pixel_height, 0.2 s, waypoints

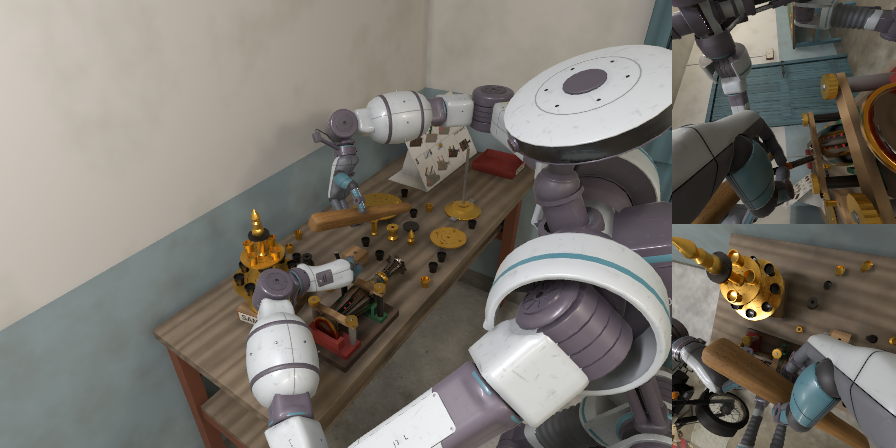R 9 694 1077, 43 38 -82, -40 89 21, 32, tips 21 32 153, 30 85 155, 5 84 154. L -36 792 985, 19 40 90, -97 25 9, 0, tips 25 -44 133, 28 -67 135, 9 -56 79. Base. Camera 983, -4 56 83, 100 7 0

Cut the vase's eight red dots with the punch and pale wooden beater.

R359211315488509487485t503525493i500484496m500492498 L342265191500500500501t502487494i503515490m500500500 B500500500
